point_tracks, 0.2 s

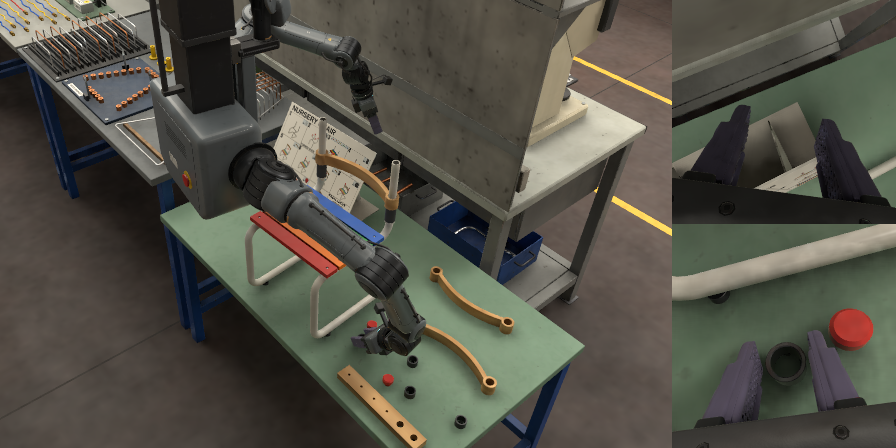R 75 327 2015, -50 11 86, 76 -40 50, 40. L 131 -329 2306, 34 68 65, 14 65 -75, 55. Base. Camera 1593, 3 -75 -66
0: (384.5, 337.3, 1.913)
1: (353.3, 341.3, 2.000)
2: (368.7, 331.3, 2.030)
10: (363.3, 94.5, 2.228)
11: (376.7, 129.7, 2.278)
12: (372.6, 117.5, 2.334)
base: (0.000, 0.000, 0.000)

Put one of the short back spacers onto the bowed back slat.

0: (384.6, 337.1, 1.912)
1: (358.5, 337.7, 2.010)
2: (363.6, 334.4, 2.020)
